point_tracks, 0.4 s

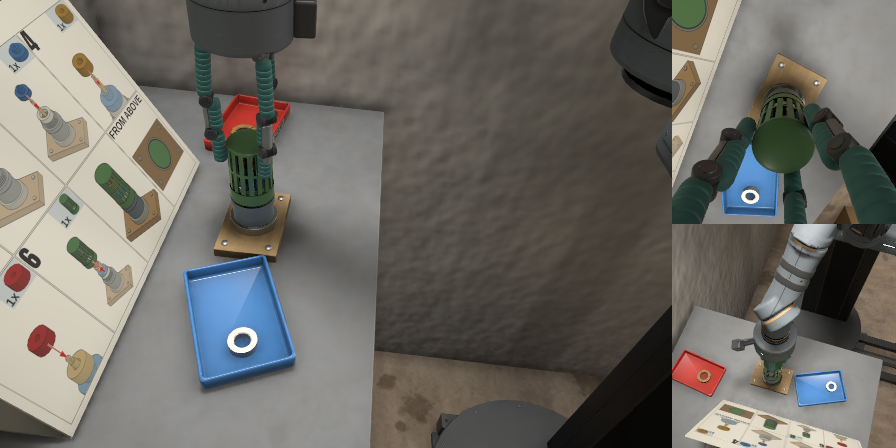R -101 -87 587, -7 71 70, 43 -61 66, 55. Base. Camera 485, 7 -71 -70
0: (243.3, 52.5, 0.503)
1: (231.4, 166.0, 0.562)
2: (266.0, 133.7, 0.612)
base: (0.000, 0.000, 0.000)

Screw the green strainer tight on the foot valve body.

0: (243.1, 51.8, 0.503)
1: (233.3, 168.2, 0.559)
2: (263.6, 130.8, 0.615)
